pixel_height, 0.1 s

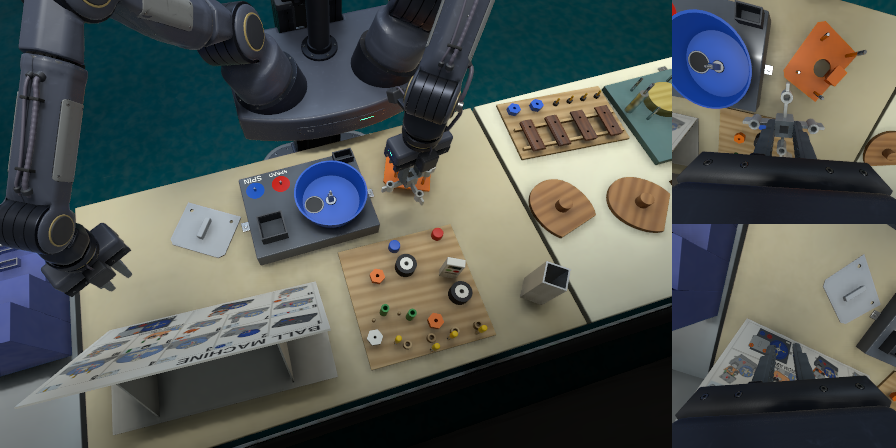R -394 729 226, 0 100 -1, 70 0 71, 24. L 145 739 446, 0 100 0, 91 0 40, 24. Base. Camera 913, 0 91 41, 100 0 0

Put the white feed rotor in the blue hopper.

R115277184 L383171178500504500476 B500500500
